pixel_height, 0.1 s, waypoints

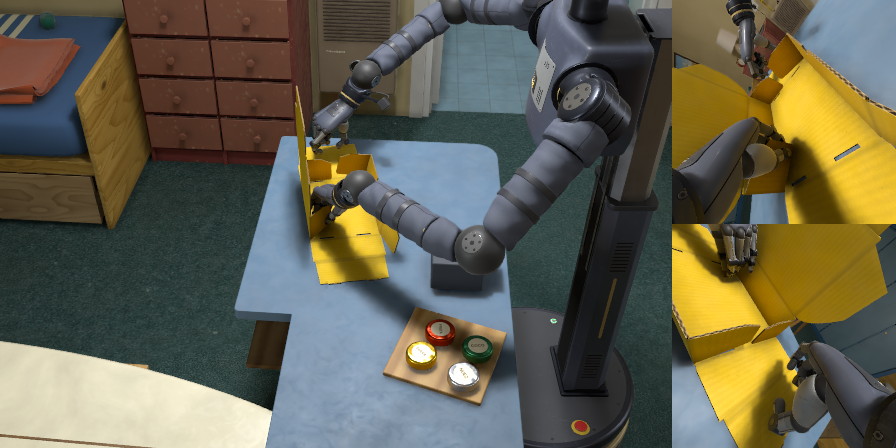R -40 1208 1772, -13 99 -1, -80 -11 -59, 29, tips 16 17 107, 16 77 107, 6 44 74, -10 40 66, -22 39 59. L -42 1212 1483, -33 94 -1, 22 7 -97, 0, tips 20 -59 121, 19 -74 125, 3 -57 129, -11 -51 119, -23 -86 109. Base. Camera 1236, -1 63 77, 100 2 0

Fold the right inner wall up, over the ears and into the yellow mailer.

R325147023506468509501t500500500i500499500m500500500r500500500l500500499 L327225016500499498500t499470478i501512497m502524488r500501500l497501501 B500500500
